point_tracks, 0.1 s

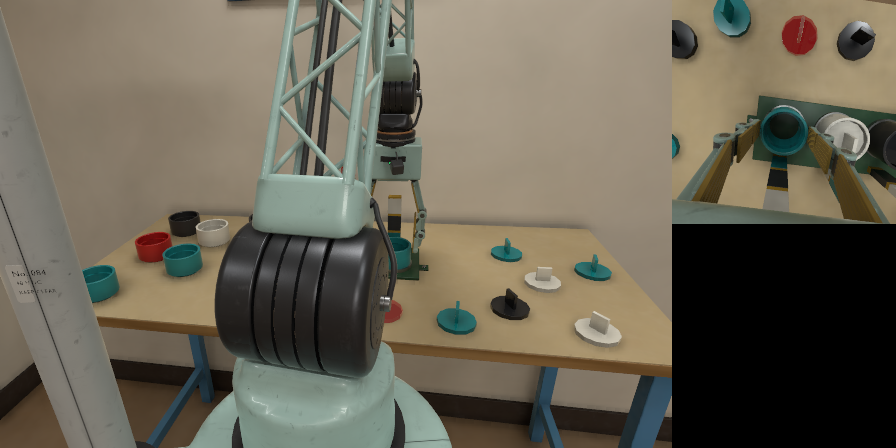R 135 40 1007, 4 92 39, -98 -4 18, 93. Base. Camera 1289, -3 -92 -39
0: (392.4, 192.2, 0.959)
1: (415.8, 240.9, 0.997)
2: (367.9, 238.9, 1.017)
base: (0.000, 0.000, 0.000)

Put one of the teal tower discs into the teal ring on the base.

0: (396.3, 179.2, 0.949)
1: (419.8, 228.9, 0.986)
2: (371.3, 227.1, 1.006)
